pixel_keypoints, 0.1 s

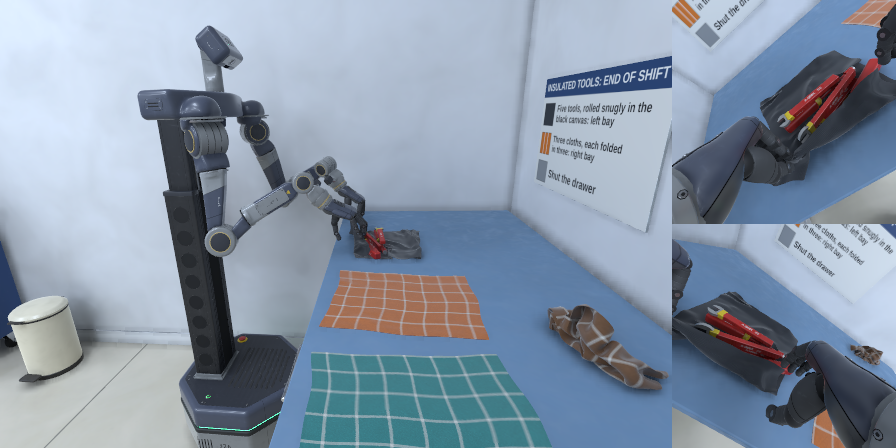R 46 36 1181, 19 91 37, 98 -15 -11, 60, tips 15 9 124, 21 85 126, 4 85 125, -12 85 122, -27 84 111. L 73 -14 1388, 1 97 25, -99 -3 15, 0, tips 14 -38 126, 21 -49 125, 4 -49 126, -13 -47 122, -28 -49 110. Base. Camera 1282, -4 -95 -30

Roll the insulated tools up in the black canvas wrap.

R506465500502518500524512500t500500500i500500500m500500500r500500500l499504498 L516447499514492500519492500t503477492i499512495m501507496r500500500l500500500 B500500500
